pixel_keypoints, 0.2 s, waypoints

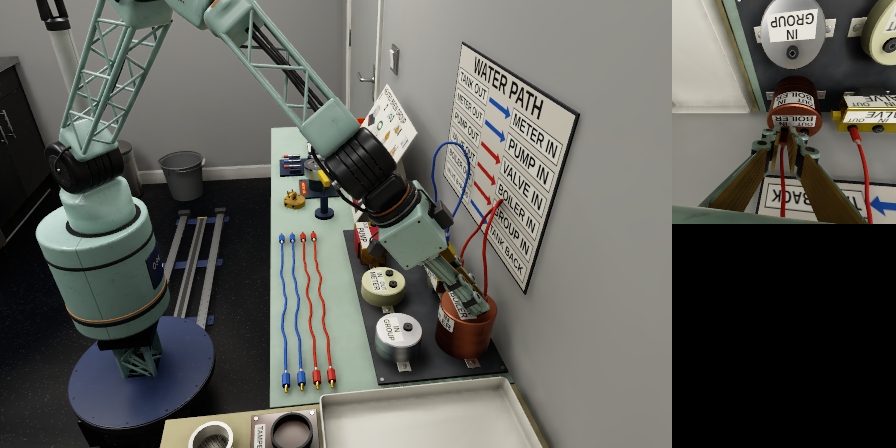R 251 136 834, 63 68 38, 8 -54 83, 13. Camera 701, 0 -84 -55

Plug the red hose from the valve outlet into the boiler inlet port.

R601545499636615506635605493
